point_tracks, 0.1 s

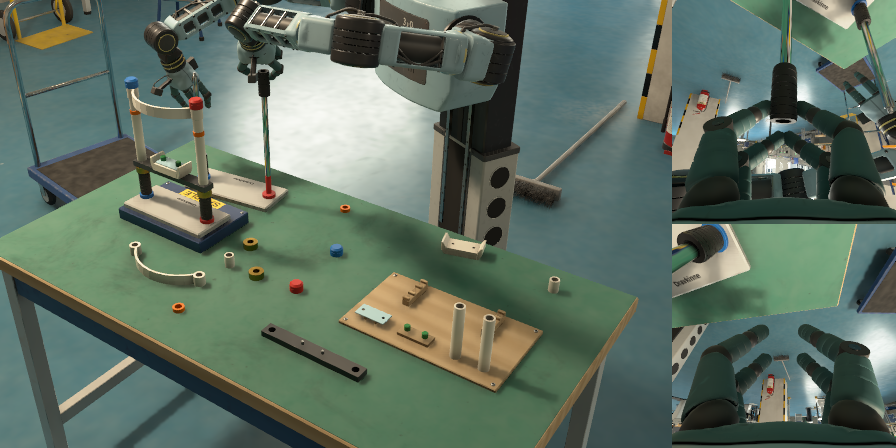R -367 -313 2183, 28 64 71, -71 -36 61, 29, tips 18 -23 131, 19 23 131, -19 23 131, -19 -22 131. L -167 -361 1917, 8 27 96, -99 -3 10, 19, tips 19 17 130, 19 -18 131, -19 -5 127, -19 6 127. Base. Camera 1787, 0 -85 -52
0: (177.1, 69.2, 2.097)
1: (201.6, 107.1, 2.168)
2: (190.2, 101.9, 2.198)
3: (0.018, -0.023, 0.131)
4: (0.019, 0.023, 0.131)
5: (-0.019, 0.023, 0.131)
6: (-0.019, -0.022, 0.131)
10: (253.7, 42.7, 1.802)
11: (254.5, 67.3, 1.919)
12: (271.3, 67.5, 1.915)
13: (0.019, 0.017, 0.130)
14: (0.019, -0.018, 0.131)
15: (-0.019, -0.005, 0.127)
16: (-0.019, 0.006, 0.127)
base: (0.000, 0.000, 0.000)

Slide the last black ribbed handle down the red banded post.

0: (177.1, 69.2, 2.097)
1: (201.5, 107.2, 2.168)
2: (190.2, 101.9, 2.198)
6: (-0.019, -0.023, 0.131)
10: (255.0, 64.5, 1.827)
11: (258.9, 87.5, 1.944)
12: (269.1, 87.6, 1.942)
13: (0.019, -0.002, 0.122)
14: (0.019, 0.012, 0.116)
15: (-0.019, 0.011, 0.118)
16: (-0.019, -0.011, 0.117)
